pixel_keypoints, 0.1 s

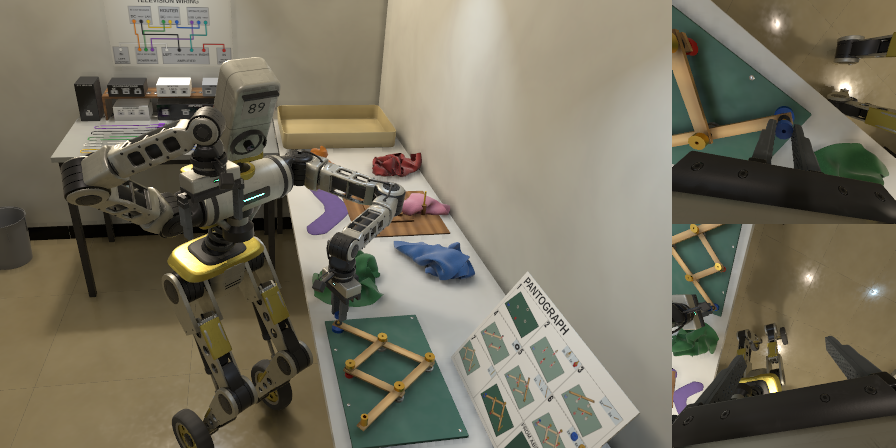R -250 -2 1118, -5 86 51, -70 33 -63, 110. L 8 235 1441, -5 86 51, -56 -44 70, 22. Base. Camera 999, 5 -86 -51

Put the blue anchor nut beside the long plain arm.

L505578502500630496504636507 B500500500
